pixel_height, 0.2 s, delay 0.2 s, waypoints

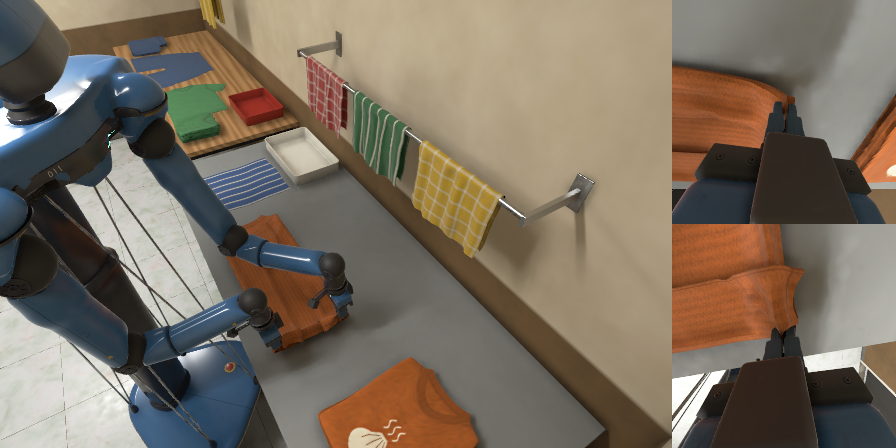R -193 1068 590, 14 99 3, 49 -4 -87, 8. L 7 1069 697, 12 99 -3, 49 -8 -87, 7. Base. Camera 1133, -1 70 72, 100 1 0

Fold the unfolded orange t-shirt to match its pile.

R269328112503500484499 L337297110497500485497 B500500500
